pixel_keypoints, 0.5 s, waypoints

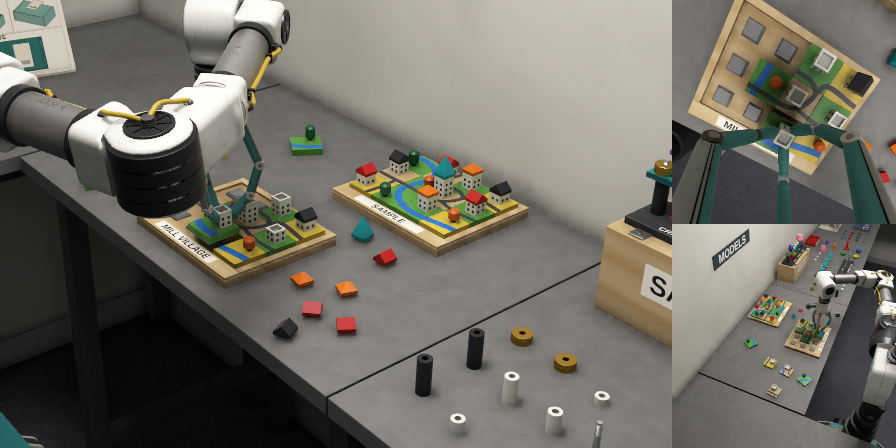R -171 -21 1618, -2 88 48, 63 38 -68, 21, tips 0 -16 198, 15 8 199, -15 8 199. Base. Camera 833, 1 -88 -48

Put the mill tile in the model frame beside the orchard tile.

R383372501382477498391486504t500504499i491498497m508498498 B500500500
